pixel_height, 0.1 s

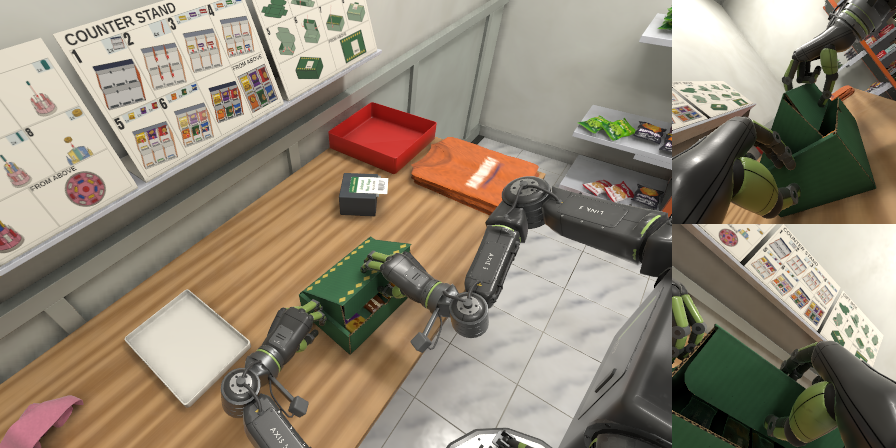R 45 685 528, -49 71 51, -51 -71 49, 42, tips 15 18 125, 24 75 125, 7 75 126, -10 39 67, -21 39 60. L -85 740 451, 35 73 59, -37 69 -63, 20, tips 15 -26 124, 23 -55 122, 6 -67 125, -10 -41 65, -22 -39 59. Base. Camera 816, -4 70 72, 100 6 0

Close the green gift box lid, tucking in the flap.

R374277131500500501497t500502499i500499500m500499500r500501499l500500500 L317324075500500501505t500500500i501489503r500500500l500500499 B500500500
